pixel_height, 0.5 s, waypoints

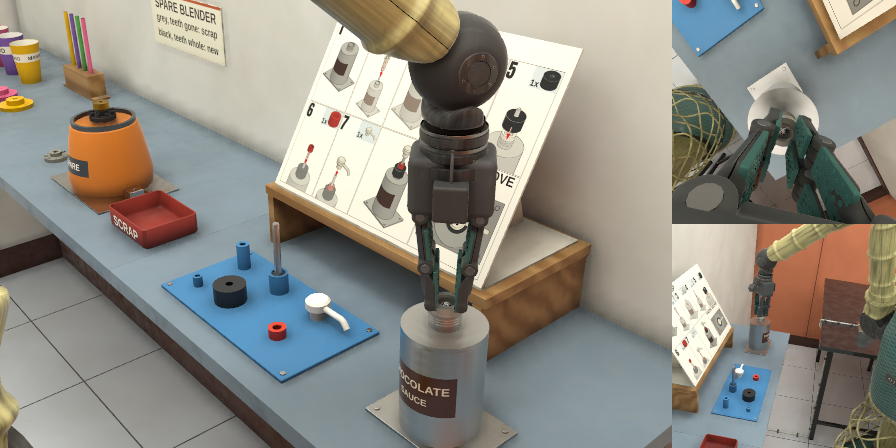R 105 419 696, 1 100 1, 99 0 -16, 17. Camera 599, -1 45 89, 100 2 0

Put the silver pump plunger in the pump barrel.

R440270191499499501508
